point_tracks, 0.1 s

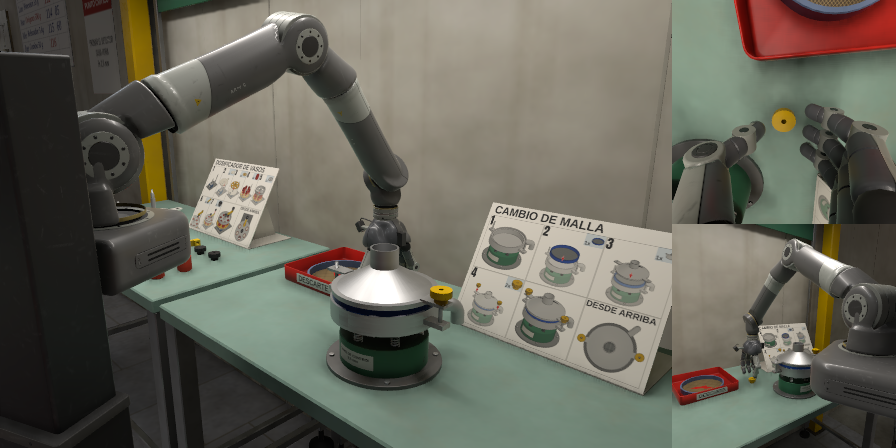R 121 154 1292, 2 97 25, 81 -16 56, 50, tips 0 -38 176, 30 35 178, 0 36 178, -30 35 178. Base. Camera 542, -2 -97 -25
0: (384.5, 238.8, 1.262)
1: (373.3, 289.2, 1.273)
2: (395.1, 282.6, 1.312)
3: (0.000, -0.038, 0.176)
4: (0.030, 0.035, 0.178)
5: (0.000, 0.036, 0.178)
6: (-0.030, 0.035, 0.178)
base: (0.000, 0.000, 0.000)

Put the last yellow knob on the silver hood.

0: (384.6, 241.0, 1.263)
1: (373.8, 291.2, 1.275)
2: (394.7, 284.9, 1.312)
3: (0.000, -0.035, 0.175)
4: (0.030, 0.034, 0.178)
5: (0.000, 0.035, 0.178)
6: (-0.030, 0.034, 0.178)
